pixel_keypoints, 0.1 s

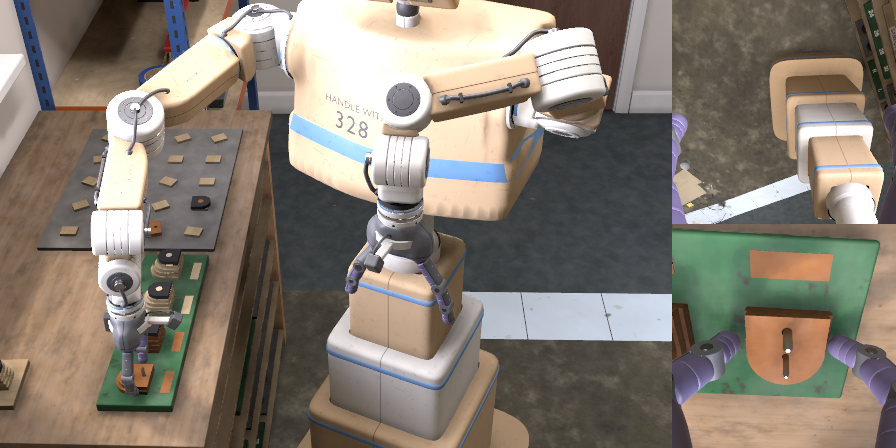R -339 254 1622, -1 79 62, -4 62 -79, 58, tips 0 -37 146, 0 38 147. L 89 106 1327, 3 79 61, -89 -26 38, 126, tips 0 75 146, 0 -74 147. Base. Camera 2022, -3 -79 -61

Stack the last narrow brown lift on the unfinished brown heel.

R292634495306685496296738494t500500500i500501500 L563512500 B500500500
